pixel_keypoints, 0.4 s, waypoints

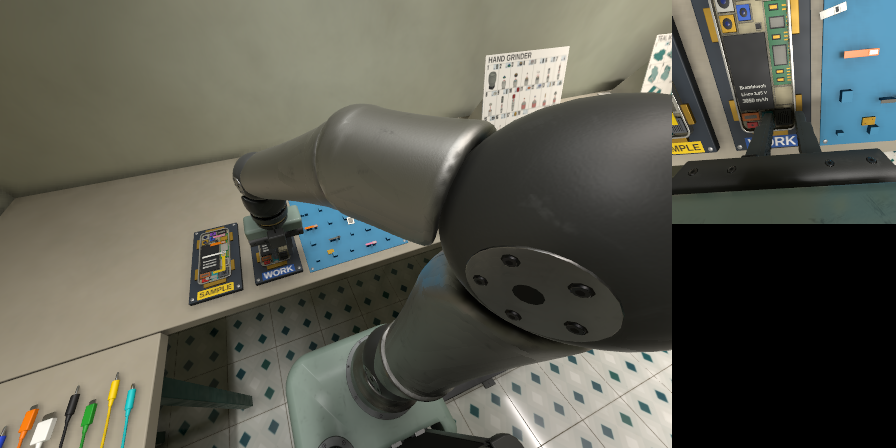R -129 65 540, 0 64 76, 94 -25 22, 26. Camera 485, 0 -65 -76

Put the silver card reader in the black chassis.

R500459549489498574505492569
